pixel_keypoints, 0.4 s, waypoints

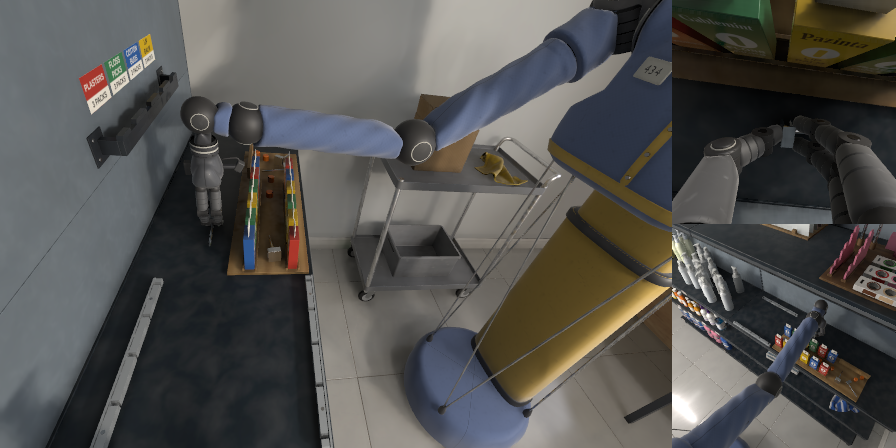R -325 -28 832, -14 77 62, 22 64 -74, 10, tips 0 -12 177, 15 21 179, -15 21 179. Base. Camera 583, 14 -77 -63

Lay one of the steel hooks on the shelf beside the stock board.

R372424500378475509377492491t500487497i500510500m500510500 B500500500
